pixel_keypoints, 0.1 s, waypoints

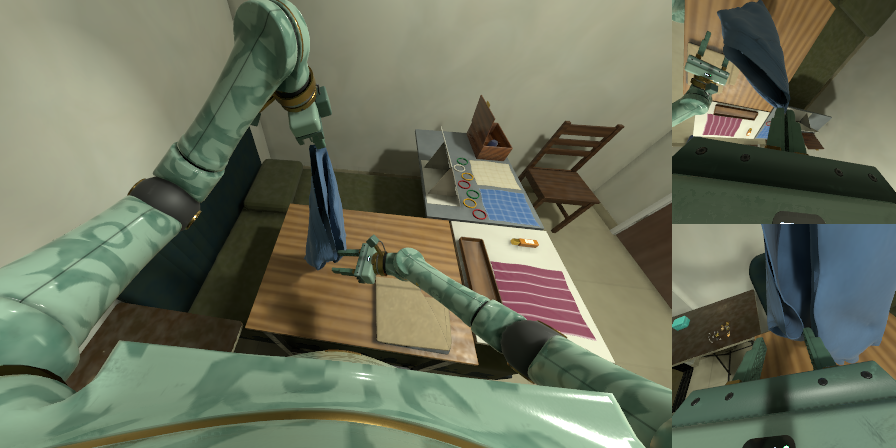R 10 119 704, -87 4 49, 29 -76 58, 53. L -35 -178 481, 21 25 94, -16 -94 29, 2. Base. Camera 1768, 0 -61 -79

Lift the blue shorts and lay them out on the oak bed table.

R538557499499570500505540500 L463308497483370496483379500 B500500500
